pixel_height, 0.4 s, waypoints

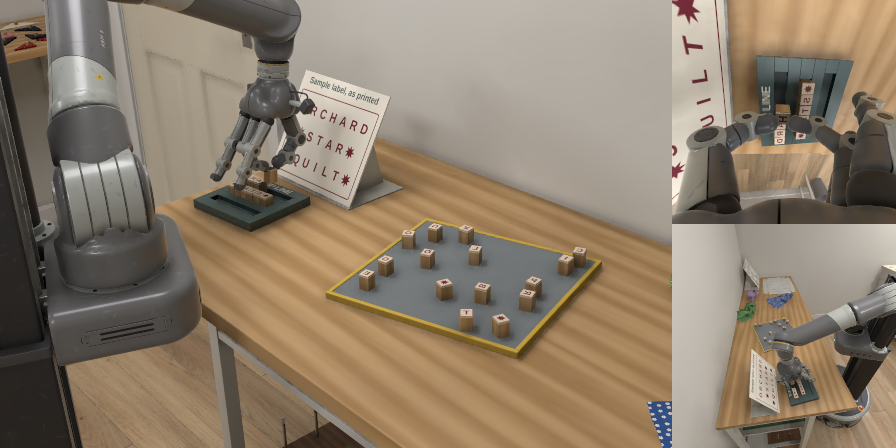R -163 676 1656, -11 99 -11, -70 -15 -70, 11, tips 0 -20 158, 30 97 176, 0 15 160, -30 103 173. Base. Camera 748, -2 44 90, 100 5 0

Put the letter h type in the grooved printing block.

R265174053495500504489t500505498i500500500m500493496r500505496 B500500500
